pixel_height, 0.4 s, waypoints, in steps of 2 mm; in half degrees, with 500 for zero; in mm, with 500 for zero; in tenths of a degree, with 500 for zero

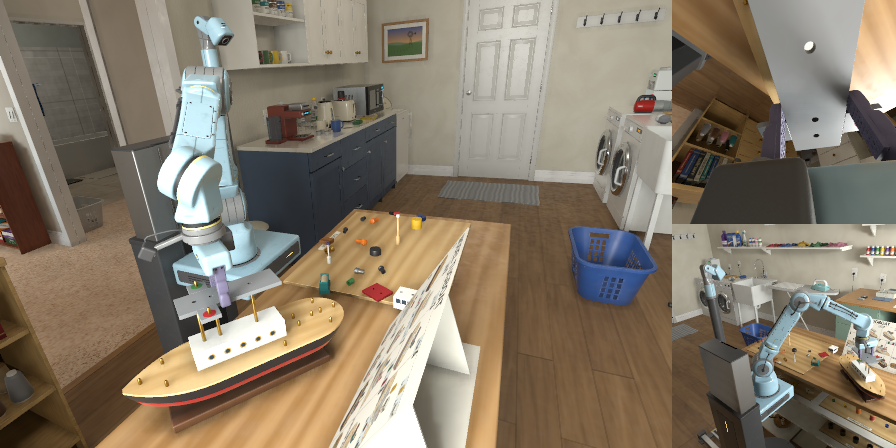R -236 340 572, 2 100 -1, 51 -2 -86, 57. Base. Camera 1390, -2 39 92, 100 6 0

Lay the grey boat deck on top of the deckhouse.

R217284522500499500491 B500500500
